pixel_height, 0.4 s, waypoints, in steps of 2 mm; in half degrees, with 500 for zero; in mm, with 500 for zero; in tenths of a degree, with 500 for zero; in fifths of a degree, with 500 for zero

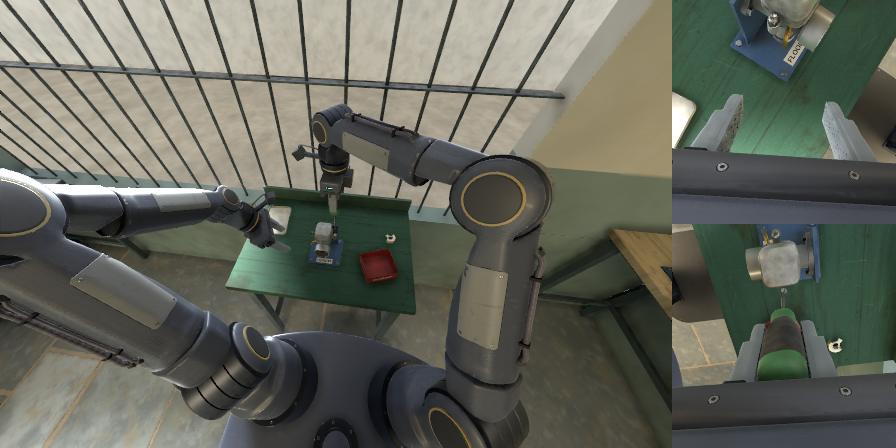R -3 455 428, 0 100 0, 20 0 98, 29. L -163 571 389, 47 87 17, 34 0 -94, 70. Base. Head 9 52. Camera 1534, 0 79 61, 100 0 0

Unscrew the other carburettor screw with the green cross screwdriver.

R334202540500612500490 L282237482 B500500500
